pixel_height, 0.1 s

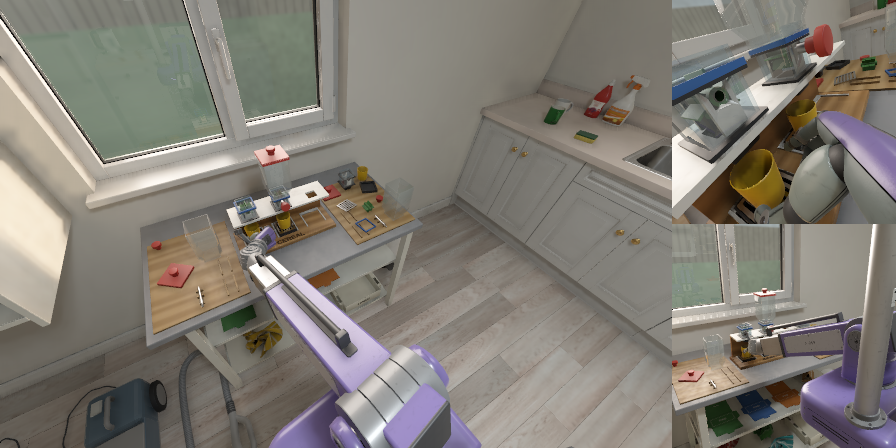R -312 787 735, -58 54 60, 72 1 69, 43, tips 15 4 122, 15 90 122, 7 35 84, -8 29 74, -18 31 66. Base. Camera 874, 0 71 71, 100 0 0

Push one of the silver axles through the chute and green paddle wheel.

R260235090500500500501t499500500i500500500m500501502r499501502l500500502 B500500500
